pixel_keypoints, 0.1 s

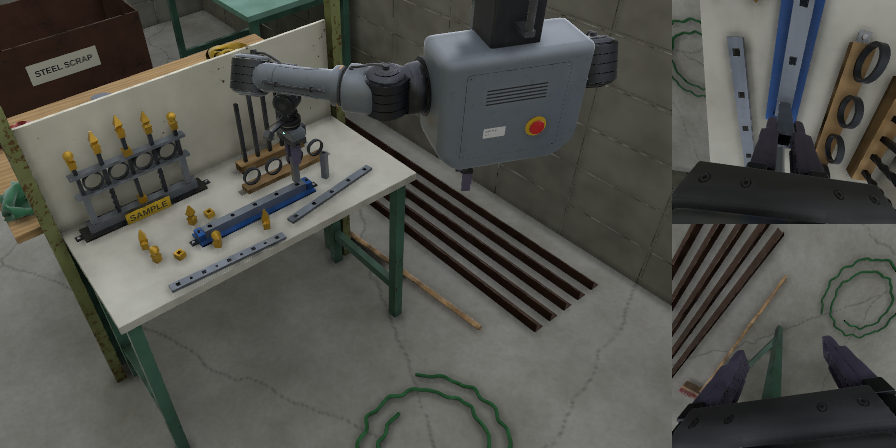R 417 -153 2029, 5 75 66, 2 66 -75, 94. L -132 -205 1942, 5 75 66, -59 -51 63, 20. Base. Camera 1260, -5 -75 -66

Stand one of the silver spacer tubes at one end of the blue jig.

R628384500 L453353501456399497459404504 B500500500
